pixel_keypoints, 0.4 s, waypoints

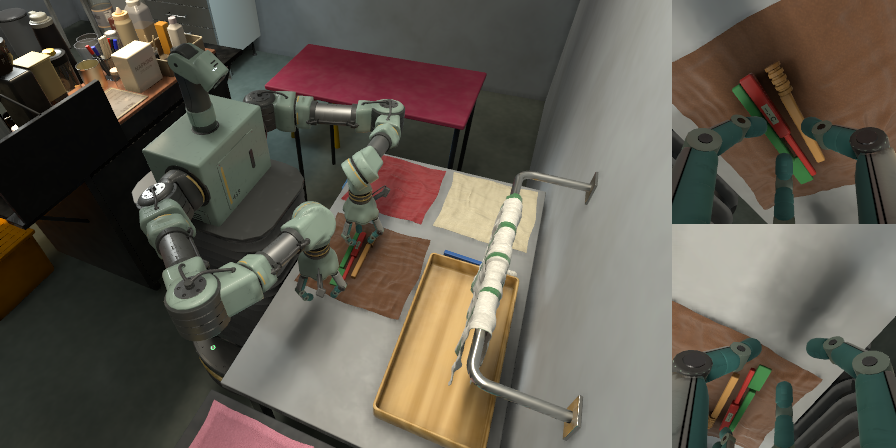R -36 158 1065, 4 68 73, -91 -27 31, 49, tips 0 -33 147, 28 16 147, -28 17 147. L 70 34 1220, 5 69 72, 93 24 -29, 38, tips 0 27 146, 23 -13 147, -23 -13 147. Base. Camera 1769, -4 -68 -73

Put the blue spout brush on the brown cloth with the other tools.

R481549500498602499471587501t500500500i500500500m500500500 L559456477570503485547508470i501499500m499499500 B500500500
